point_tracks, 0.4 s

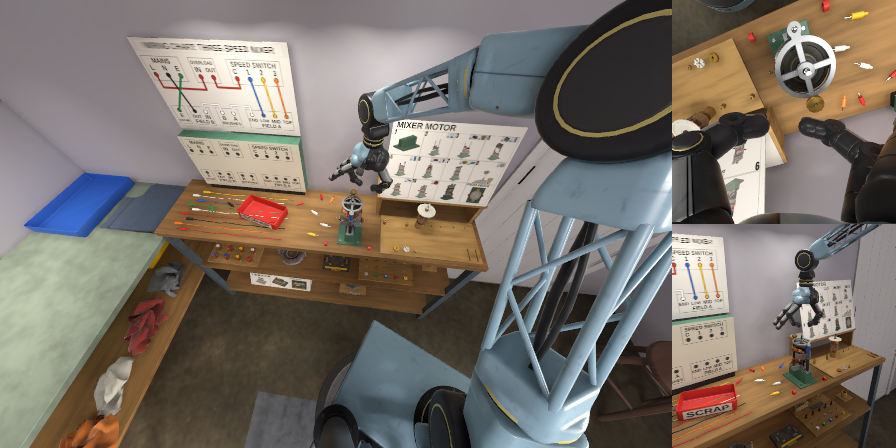R 108 -133 800, 0 59 80, -87 -40 29, 31, tips 0 -28 158, 30 124 157, 0 26 160, -30 125 157. Camera 805, 0 -58 -81
0: (369.5, 158.1, 0.703)
1: (371.8, 188.4, 0.792)
2: (358.8, 183.4, 0.807)
3: (0.000, -0.028, 0.158)
4: (0.030, 0.124, 0.157)
5: (0.000, 0.026, 0.160)
6: (-0.030, 0.125, 0.157)

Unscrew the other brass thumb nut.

0: (357.7, 156.9, 0.716)
1: (359.5, 188.5, 0.801)
2: (350.8, 180.2, 0.826)
5: (0.000, 0.027, 0.160)
